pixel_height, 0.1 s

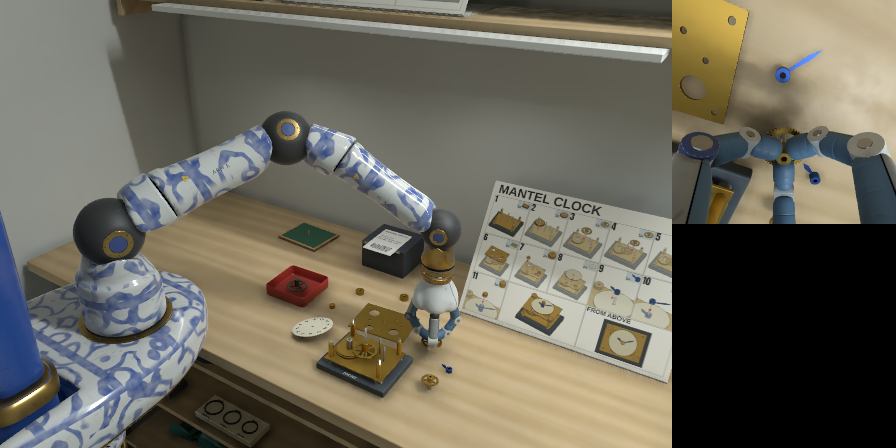R 192 742 949, 0 100 -1, 78 -1 -63, 6, tips 0 -11 132, 9 5 132, -11 6 132. Base. Camera 766, 0 45 89, 100 0 0

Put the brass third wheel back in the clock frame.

R426333046500500500494t500511493i485492488m514491488
